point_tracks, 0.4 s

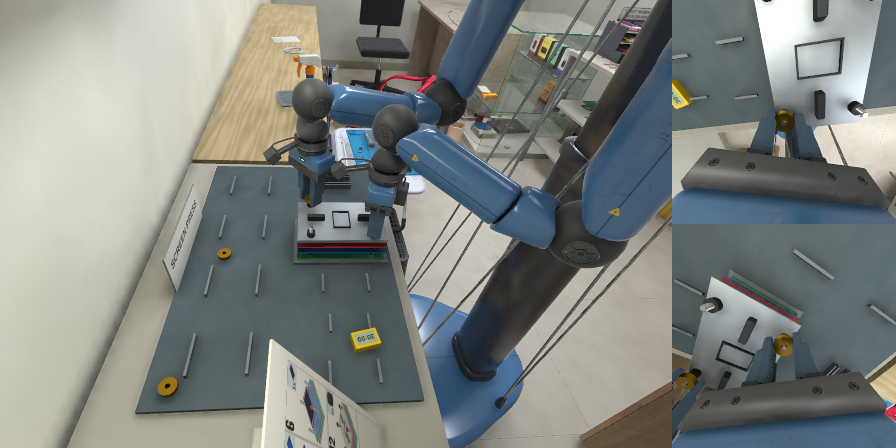R -57 -63 787, -6 73 68, -69 -52 50, 26. L 83 6 725, -7 74 67, 25 -64 73, 26. Base. Camera 593, 6 -73 -68
0: (310.5, 148.8, 0.706)
1: (316.5, 200.3, 0.775)
2: (303.3, 190.6, 0.798)
10: (384.1, 178.3, 0.644)
11: (376.6, 218.8, 0.741)
12: (373.0, 232.9, 0.708)
base: (0.000, 0.000, 0.000)

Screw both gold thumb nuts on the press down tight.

0: (310.4, 148.8, 0.706)
1: (313.9, 199.7, 0.776)
2: (305.6, 191.2, 0.797)
10: (384.5, 178.4, 0.644)
11: (377.8, 220.7, 0.738)
12: (372.4, 230.8, 0.713)
